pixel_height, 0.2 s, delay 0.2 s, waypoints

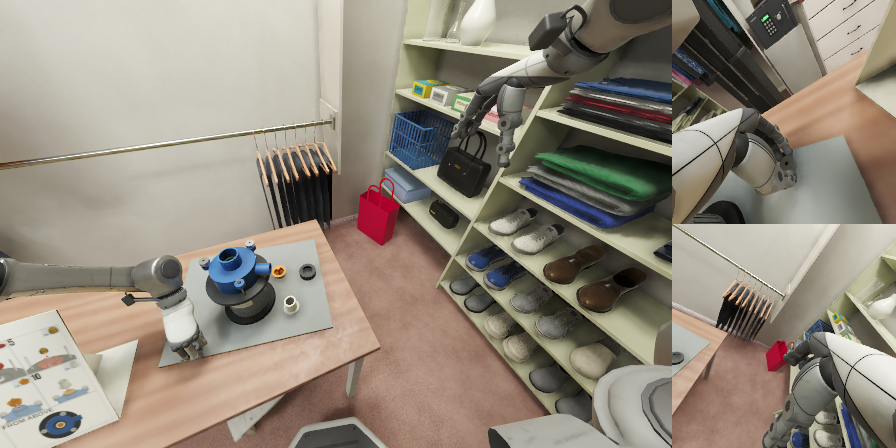R 261 172 400, 0 100 0, -13 0 99, 104, tips 9 -10 133, 25 112 135, 7 113 135, -11 113 131. L -395 671 227, 0 100 1, -53 -1 85, 21, tips 15 -32 134, 25 -69 135, 7 -70 135, -11 -44 71. Base. Camera 699, 0 68 73, 100 0 0

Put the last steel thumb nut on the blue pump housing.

R477144527 L193345028500500500480t501487497i499507499m500507498r500500495 B500500500
